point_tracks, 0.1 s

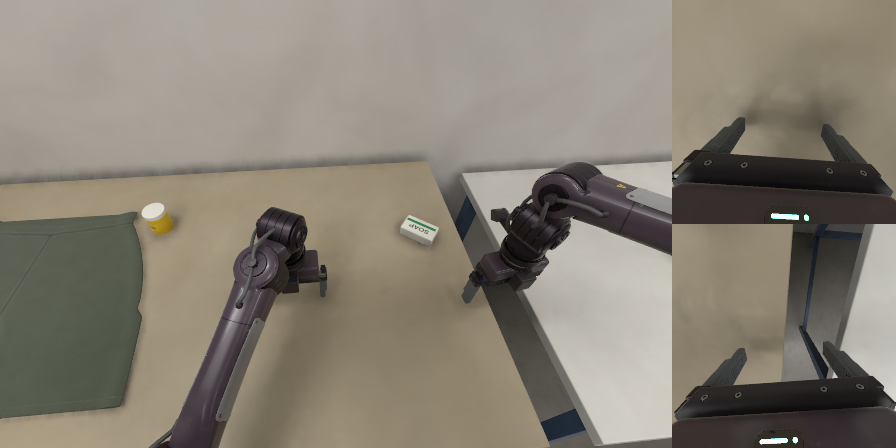R 332 141 681, 0 66 75, 97 -18 15, 110. L -89 148 690, 0 66 75, 100 -7 6, 110. Base. Head -6 49. Camera 843, 0 -66 -75
0: (515.8, 256.7, 0.590)
1: (464.1, 296.2, 0.671)
2: (519.1, 283.2, 0.691)
10: (287.2, 260.0, 0.599)
11: (323.7, 289.4, 0.694)
12: (262.8, 294.7, 0.685)
base: (0.000, 0.000, 0.000)
head: (-0.098, 0.849)

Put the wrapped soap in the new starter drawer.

0: (515.9, 256.9, 0.590)
1: (464.1, 296.3, 0.670)
2: (519.2, 283.3, 0.690)
10: (287.2, 260.2, 0.599)
11: (323.7, 289.4, 0.694)
12: (262.9, 294.8, 0.685)
base: (0.022, -0.012, -0.006)
head: (-0.097, 0.849)
